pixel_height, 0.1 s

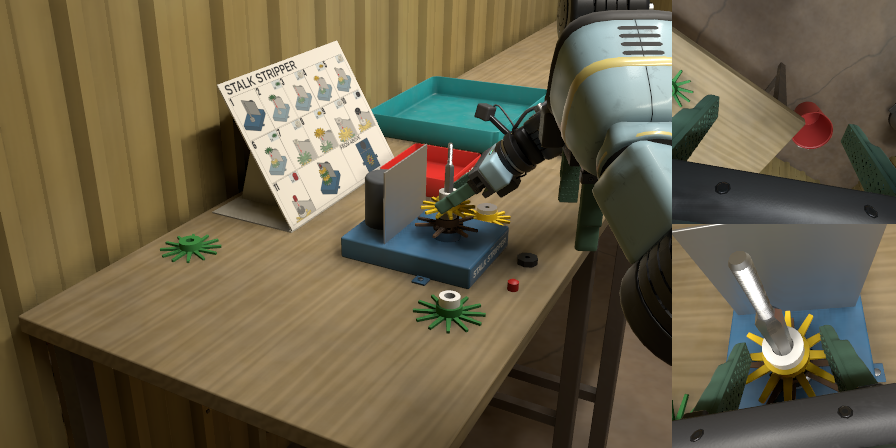R 178 515 1196, -70 65 29, 38 -1 93, 62. L 246 342 743, 0 100 0, -12 0 -99, 110. Base. Camera 629, -1 42 91, 100 2 0

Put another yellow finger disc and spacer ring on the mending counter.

R448196115500500500460 L576212287 B500500500
